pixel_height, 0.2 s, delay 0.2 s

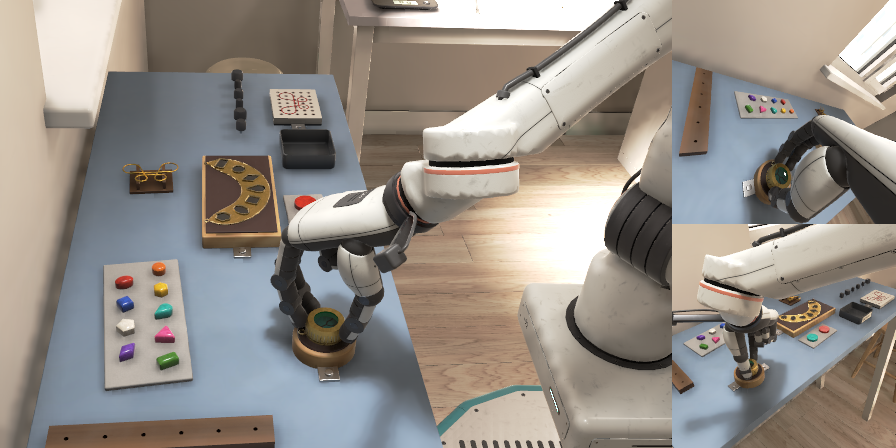R 37 636 715, 2 100 1, -83 1 56, 37, tips 20 36 176, 34 94 178, 8 94 177, -15 61 79, -31 59 72. Base. Camera 684, 4 57 82, 100 -8 0

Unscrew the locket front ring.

R324315050498433501485t507541486i497480494m500481492r500500500l501500500 B500500500
